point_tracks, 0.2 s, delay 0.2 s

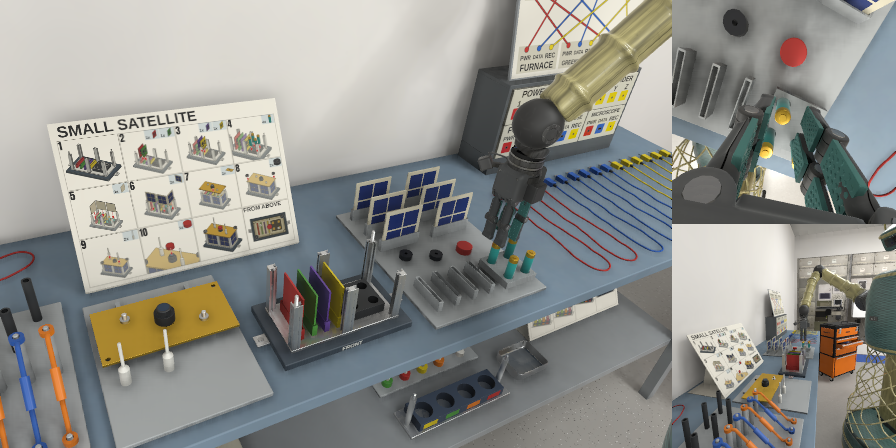R 330 13 1103, -10 81 57, 80 -28 53, 30. Camera 1518, 9 -81 -57
0: (518.8, 177.4, 1.034)
1: (493.2, 233.1, 1.090)
2: (509.4, 226.0, 1.116)

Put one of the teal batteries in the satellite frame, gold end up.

0: (513.9, 189.4, 1.049)
1: (488.8, 243.8, 1.104)
2: (505.1, 236.4, 1.131)
